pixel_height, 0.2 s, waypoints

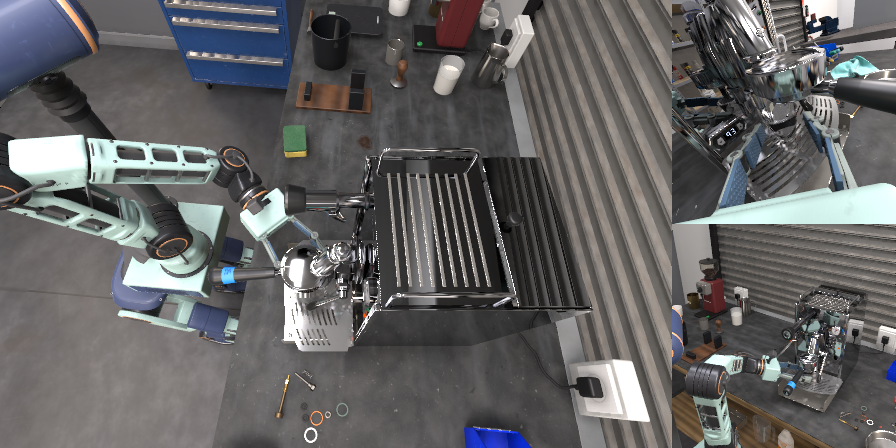R -28 653 214, 64 31 -70, -74 0 -67, 67. Camera 779, 3 89 45, 100 -3 0

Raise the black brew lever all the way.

R310265134512497503500
